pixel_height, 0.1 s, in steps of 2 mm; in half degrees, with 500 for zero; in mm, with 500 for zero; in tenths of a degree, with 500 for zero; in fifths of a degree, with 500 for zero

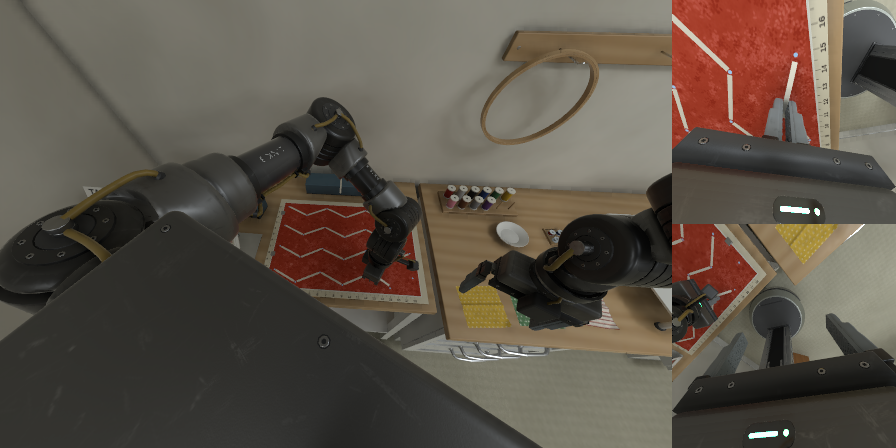R 292 411 105, 0 100 0, 85 0 -53, 110. L 119 673 260, 0 100 0, -51 0 -86, 6. Base. Head 32 56. Camera 1519, 0 83 56, 100 0 0

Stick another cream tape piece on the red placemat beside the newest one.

R499303554 L373274423500500500501 B500500500
